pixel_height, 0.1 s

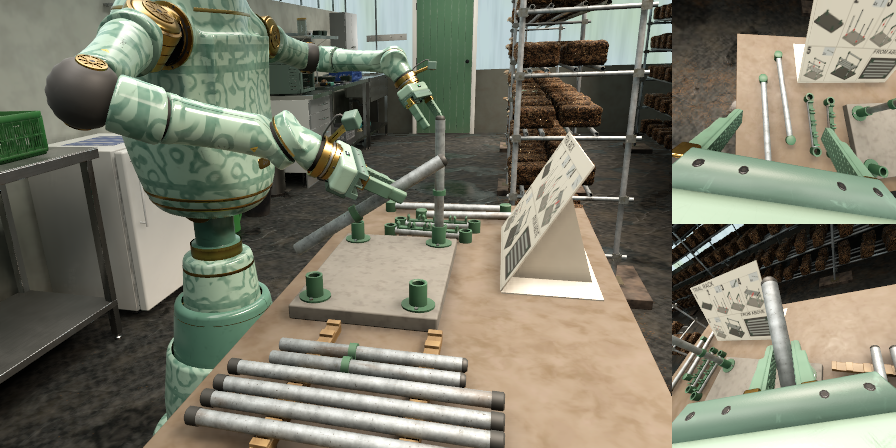R 92 230 893, 86 48 16, 7 20 -98, 21. L 269 206 1579, 50 81 -31, -52 0 -85, 110. Base. Camera 483, -1 30 95, 100 4 0

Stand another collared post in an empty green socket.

R389174270505491483479 L432121277 B500500500
